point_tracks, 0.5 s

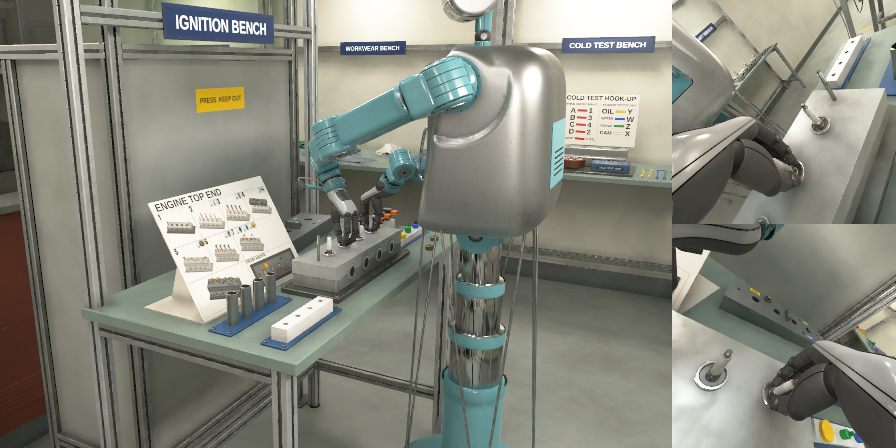R 106 6 1847, 0 97 25, -64 -19 75, 7, tips 13 35 124, 24 60 126, 6 54 124. L 22 43 1701, 0 97 24, -62 -19 76, 11, tips 15 -33 125, 24 -57 125, 7 -59 126. Base. Camera 572, 0 -97 -25
0: (371.2, 185.2, 1.818)
1: (373.8, 225.7, 1.837)
2: (367.6, 224.0, 1.857)
3: (0.013, 0.035, 0.124)
4: (0.024, 0.060, 0.126)
5: (0.006, 0.054, 0.124)
10: (342.9, 195.6, 1.672)
11: (339.4, 237.4, 1.713)
12: (346.4, 239.7, 1.689)
13: (0.015, -0.033, 0.125)
14: (0.024, -0.057, 0.125)
15: (0.007, -0.059, 0.126)
base: (0.000, 0.000, 0.000)

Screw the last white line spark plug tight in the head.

0: (370.3, 185.4, 1.818)
1: (376.8, 224.7, 1.851)
2: (362.8, 225.3, 1.844)
3: (0.015, 0.028, 0.124)
4: (0.024, 0.066, 0.126)
5: (0.007, 0.066, 0.126)
10: (343.5, 196.1, 1.670)
11: (335.6, 239.2, 1.697)
12: (351.0, 238.7, 1.702)
13: (0.015, -0.028, 0.124)
14: (0.024, -0.065, 0.125)
15: (0.007, -0.066, 0.125)
